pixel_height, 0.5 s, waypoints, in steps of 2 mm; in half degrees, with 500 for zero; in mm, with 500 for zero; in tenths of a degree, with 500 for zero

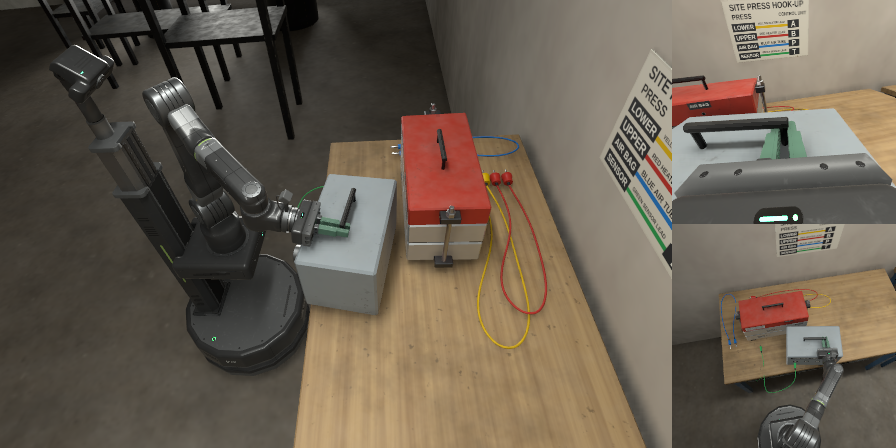R -55 732 653, 97 16 -20, -20 0 -98, 10. Base. Camera 1800, -8 73 68, 99 10 0

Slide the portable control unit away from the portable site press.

R346230540500505499490 B501500502
